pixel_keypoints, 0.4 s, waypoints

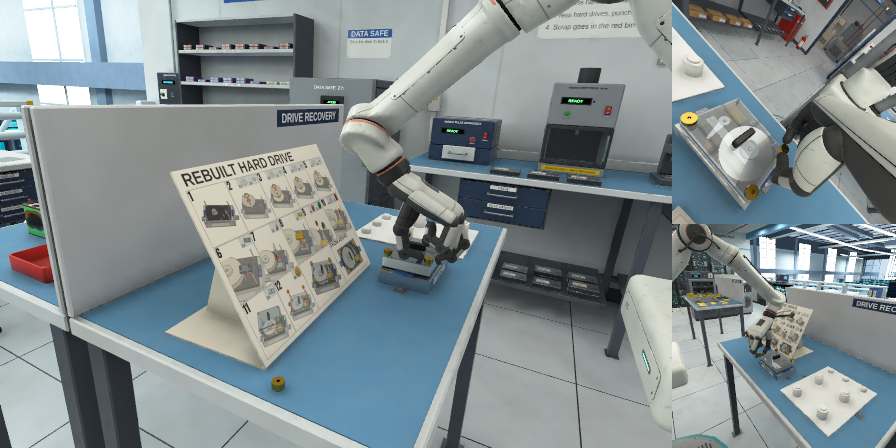R 186 82 802, -2 95 30, 99 7 -15, 9, tips 23 46 154, 25 87 157, 9 64 89, -15 61 79, -31 60 72. Base. Camera 369, 4 -95 -31

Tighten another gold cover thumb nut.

R598473496589560489596556512t501500500i500501500m500498515r501496512l500497506 B500500500
